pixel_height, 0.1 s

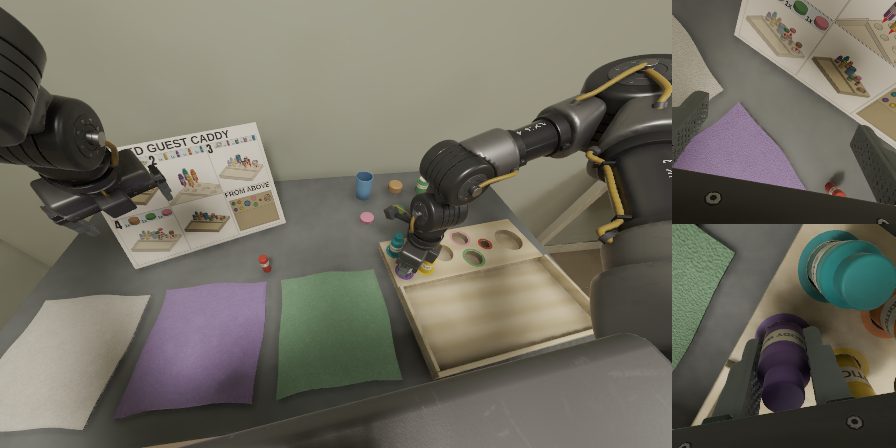R 174 502 300, -4 100 4, 55 -1 83, 31. L -365 291 288, -35 87 33, 69 0 72, 110. Base. Head -11 49. Camera 555, 0 75 66, 100 0 0

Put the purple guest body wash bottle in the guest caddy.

R405265052500500500512 L130209264 B500500500
